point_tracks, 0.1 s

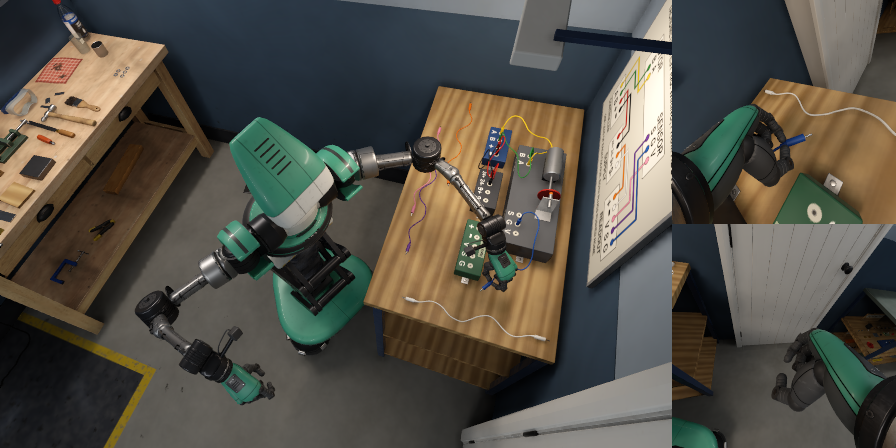R -185 417 1080, 36 24 90, 63 66 -42, 10, tips 18 29 107, 17 65 108, 6 44 74, -10 40 66, -22 39 59. L 507 193 1313, -3 56 83, -57 -69 45, 0, tips 18 -36 106, 19 -56 108, 6 -45 63, -10 -43 56, -22 -41 52. Base. Camera 1347, -11 -49 -86
0: (240.7, 383.8, 0.971)
1: (263.1, 373.7, 1.086)
2: (269.3, 382.8, 1.073)
3: (0.018, 0.029, 0.107)
4: (0.017, 0.065, 0.108)
5: (0.006, 0.044, 0.074)
6: (-0.010, 0.040, 0.066)
7: (-0.022, 0.039, 0.059)
10: (504.1, 264.7, 1.213)
11: (488.0, 279.9, 1.317)
12: (492.6, 284.5, 1.308)
13: (0.018, -0.036, 0.106)
14: (0.019, -0.056, 0.108)
15: (0.006, -0.045, 0.063)
16: (-0.010, -0.043, 0.056)
17: (-0.022, -0.041, 0.052)
base: (0.000, 0.000, 0.000)

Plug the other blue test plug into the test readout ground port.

0: (240.7, 383.8, 0.971)
1: (263.1, 373.8, 1.086)
2: (269.2, 382.8, 1.073)
4: (0.017, 0.064, 0.108)
7: (-0.021, 0.039, 0.059)
10: (495.9, 264.2, 1.210)
11: (484.8, 276.3, 1.319)
12: (489.1, 281.1, 1.310)
13: (0.019, -0.044, 0.102)
14: (0.021, -0.047, 0.103)
16: (-0.011, -0.043, 0.056)
